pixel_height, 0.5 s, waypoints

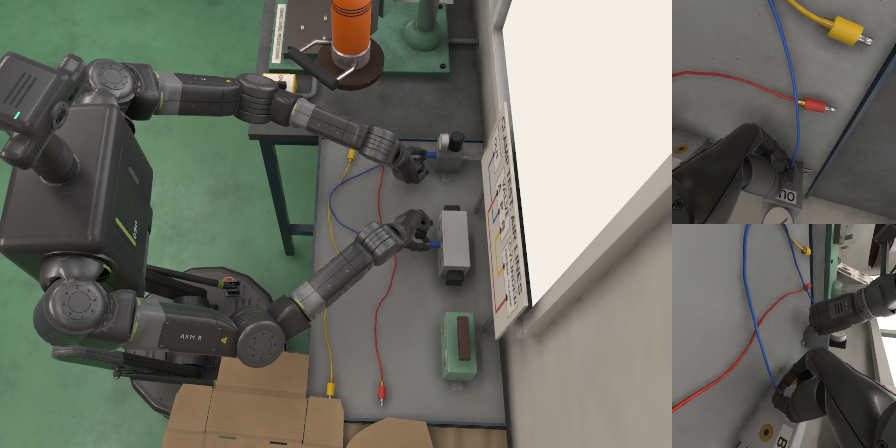R 189 1278 569, 69 71 -13, 0 18 98, 0, tips 17 37 124, 16 54 125, 6 44 64, -10 41 57, -22 41 52. L 198 1281 806, 72 37 59, 6 -88 47, 0, tips 17 -39 124, 18 -56 126, 6 -44 64, -10 -41 57, -21 -41 52. Base. Camera 1326, -1 90 44, 100 1 0

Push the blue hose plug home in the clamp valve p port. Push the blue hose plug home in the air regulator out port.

R423243045500500500500t500519492i504480491m500501499r499500500l500501499 L421155043500500499500t500480492i502523489m500499499r500499499l501501500 B500500500
